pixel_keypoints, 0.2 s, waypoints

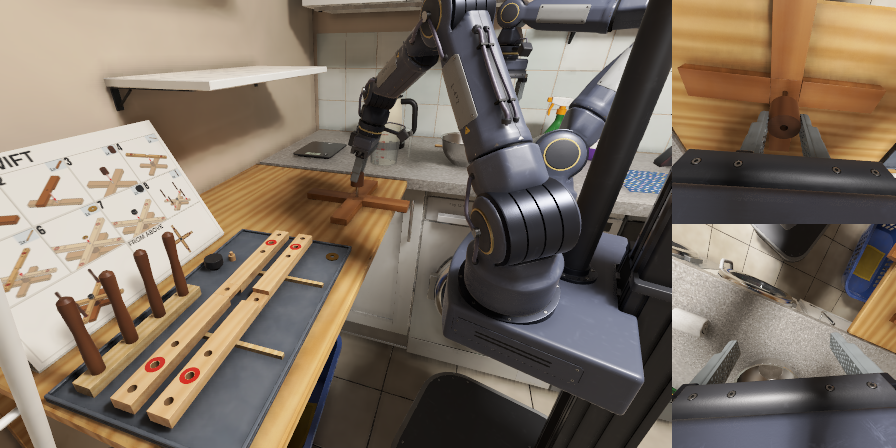R 456 -338 952, 1 88 47, -99 8 -13, 110. L 60 -139 943, -23 82 52, -34 43 -83, 36. Base. Camera 401, -1 -89 -46

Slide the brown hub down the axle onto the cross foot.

R667253500678322499636324499 L531385518516450512523437523 B501500499
